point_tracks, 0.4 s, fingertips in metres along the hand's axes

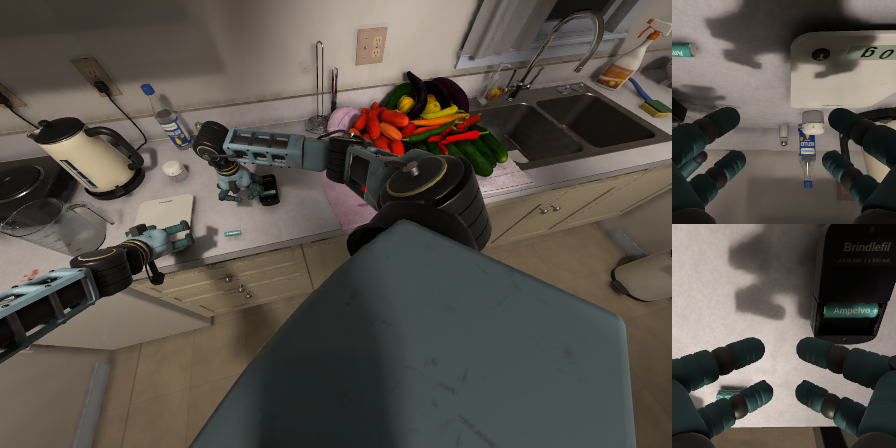R -281 -87 699, -3 43 90, 97 -20 13, 19, tips 19 -20 111, 19 16 111, -19 16 112, -19 -16 112. L -436 20 595, -16 -29 94, -98 17 -11, 60, tips 19 38 120, 19 -38 120, -19 -37 120, -19 38 120. Camera 615, 0 -54 -84
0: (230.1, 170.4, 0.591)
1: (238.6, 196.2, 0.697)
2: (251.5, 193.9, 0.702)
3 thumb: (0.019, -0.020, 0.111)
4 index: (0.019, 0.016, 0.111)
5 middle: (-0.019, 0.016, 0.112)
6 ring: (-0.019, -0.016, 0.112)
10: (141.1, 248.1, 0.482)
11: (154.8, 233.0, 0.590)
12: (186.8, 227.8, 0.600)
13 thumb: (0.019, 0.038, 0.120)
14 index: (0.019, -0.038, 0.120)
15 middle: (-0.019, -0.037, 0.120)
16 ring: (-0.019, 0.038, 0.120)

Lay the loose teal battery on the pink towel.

0: (206.1, 194.9, 0.549)
1: (215.2, 218.4, 0.655)
2: (236.5, 214.6, 0.662)
3 thumb: (0.019, -0.028, 0.112)
4 index: (0.019, 0.029, 0.113)
5 middle: (-0.019, 0.029, 0.112)
6 ring: (-0.019, -0.028, 0.112)
10: (90.5, 255.0, 0.439)
11: (113.6, 238.2, 0.547)
12: (149.1, 231.6, 0.558)
13 thumb: (0.019, 0.038, 0.119)
16 ring: (-0.019, 0.037, 0.120)
